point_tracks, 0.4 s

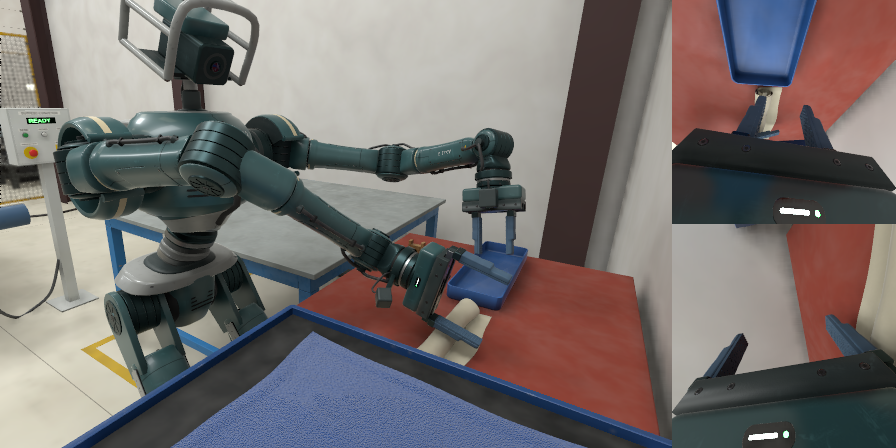R 228 129 591, 79 40 -46, -20 88 42, 110. L 312 48 776, -2 100 -8, 81 -3 -59, 48. Base. Camera 1248, 2 -96 -29
0: (415.4, 272.2, 0.646)
1: (502.4, 273.3, 0.563)
2: (470.9, 341.4, 0.618)
10: (492.3, 187.5, 0.786)
11: (511.3, 247.6, 0.756)
12: (475.2, 247.3, 0.796)
base: (0.000, 0.000, 0.000)

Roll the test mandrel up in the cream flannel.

0: (386.8, 260.1, 0.673)
1: (465.8, 259.2, 0.590)
2: (438.8, 325.8, 0.645)
10: (492.2, 187.6, 0.786)
11: (511.3, 247.7, 0.756)
12: (475.1, 247.4, 0.797)
